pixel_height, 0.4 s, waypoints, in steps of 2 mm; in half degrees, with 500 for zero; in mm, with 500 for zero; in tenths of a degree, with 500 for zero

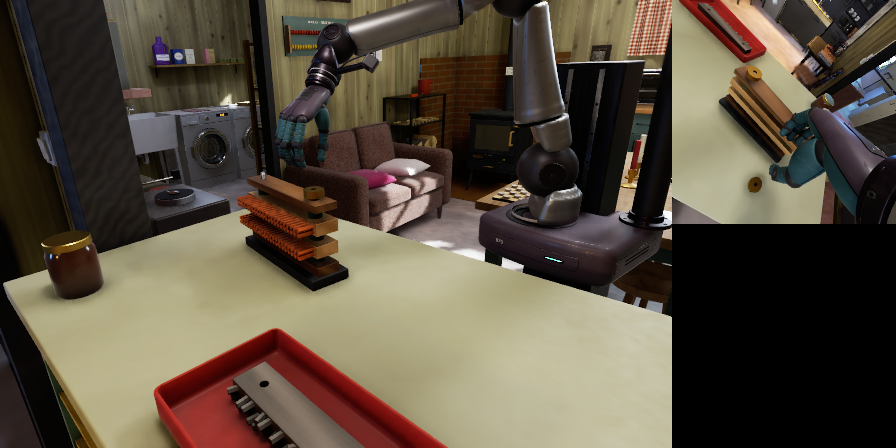R -56 172 821, 0 100 0, -62 0 -78, 48, tips 14 15 124, 21 78 125, 5 78 125, -12 79 122, -27 81 110. Base. Camera 1294, -1 35 94, 100 4 0

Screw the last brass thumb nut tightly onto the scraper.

R313206502500448500500t500499500i500500500m500500500r500500500l500500500 B500500500
